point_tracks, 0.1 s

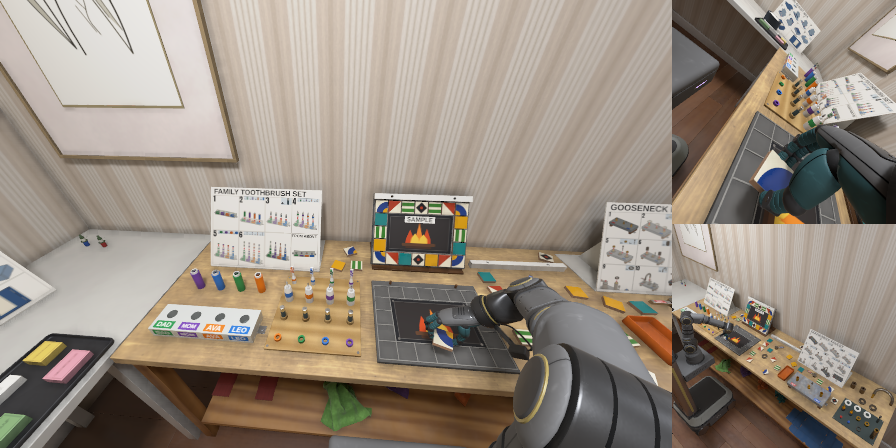R 262 277 547, -1 83 56, -92 -23 33, 39, tips 13 13 105, 17 64 105, 3 65 105. Base. Camera 615, 0 -83 -55
0: (457.8, 305.6, 0.480)
1: (455.6, 341.2, 0.538)
2: (429.7, 331.7, 0.557)
3: (0.013, 0.013, 0.105)
4: (0.017, 0.064, 0.105)
5: (0.003, 0.065, 0.105)
base: (0.000, 0.000, 0.000)

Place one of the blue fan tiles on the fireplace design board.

0: (425.4, 305.3, 0.485)
1: (423.0, 337.7, 0.549)
2: (404.3, 333.9, 0.556)
3: (0.014, 0.031, 0.102)
4: (0.017, 0.052, 0.103)
5: (0.004, 0.060, 0.104)
